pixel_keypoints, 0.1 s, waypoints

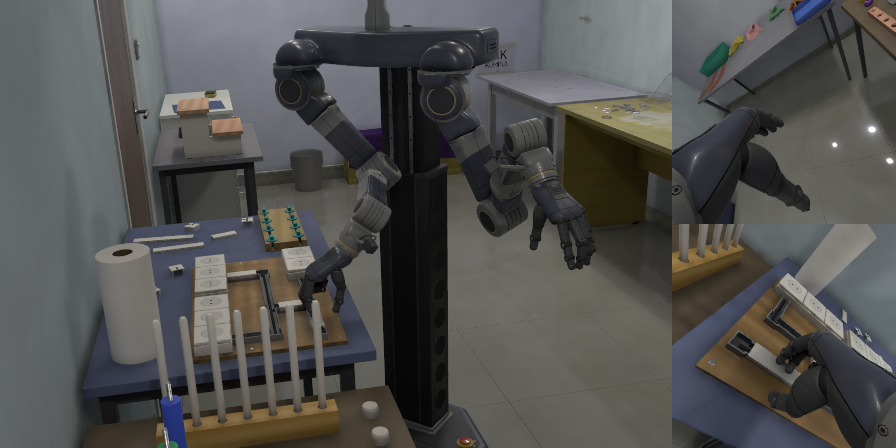R -26 188 1701, 2 95 31, -98 8 -18, 36, tips 15 22 125, 26 75 126, 5 70 125, -10 40 66, -22 39 59. L 421 57 1469, 6 95 32, -42 -27 87, 96, tips 15 12 123, 21 -106 124, 4 -106 125, -13 -107 122, -28 -104 102. Base. Camera 772, -6 -94 -33

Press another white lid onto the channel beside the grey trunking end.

R485561503502631505474637505t500500499i499501500m501506503l500500500 L717455498695529499735558498 B500499500
